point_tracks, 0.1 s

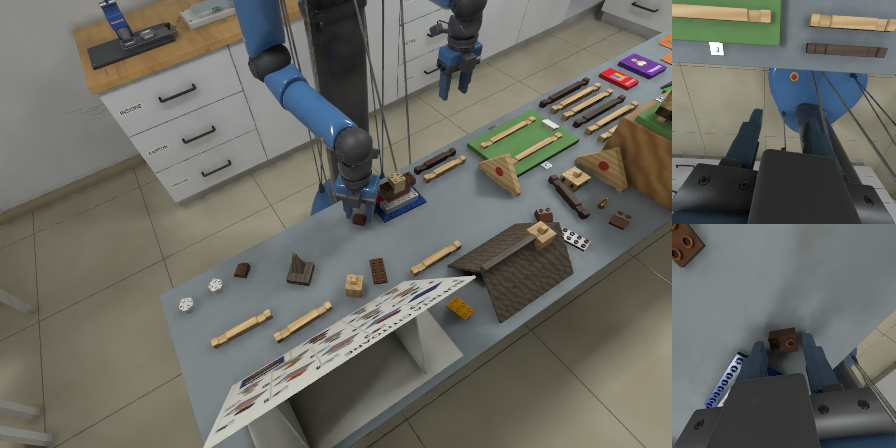R 60 -26 913, 10 59 80, -95 -18 25, 43. L 315 -358 971, 11 59 80, -92 37 -15, 50. Base. Camera 750, -11 -59 -80
0: (355.9, 180.2, 0.817)
1: (370.9, 214.9, 0.905)
2: (346.6, 210.6, 0.921)
10: (460.0, 45.8, 0.875)
11: (441.1, 93.8, 0.965)
12: (463.5, 85.7, 0.976)
base: (0.000, 0.000, 0.000)

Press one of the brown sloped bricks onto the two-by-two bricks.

0: (356.1, 182.4, 0.822)
1: (371.1, 216.6, 0.910)
2: (346.9, 212.4, 0.927)
